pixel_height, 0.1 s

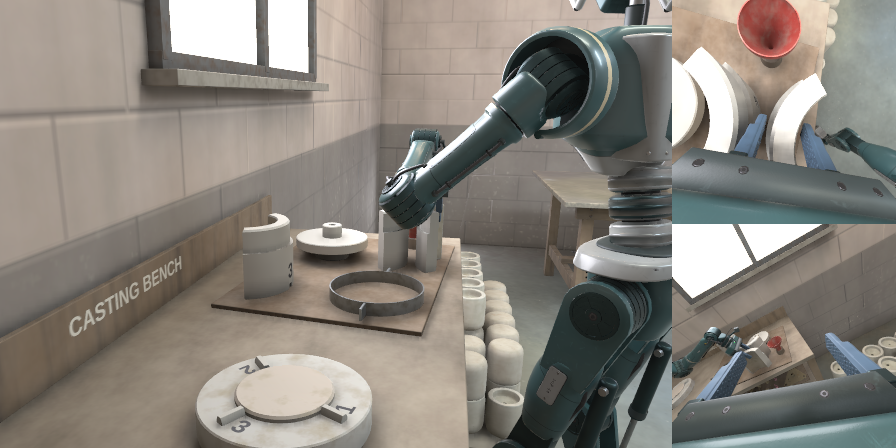R 698 49 1478, -92 22 33, 37 20 91, 110. L 232 297 1336, 12 92 38, 96 0 -29, 48. Base. Camera 434, 0 23 97, 100 -1 0

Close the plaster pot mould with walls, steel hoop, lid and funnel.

L426215137501500499460 B500500500
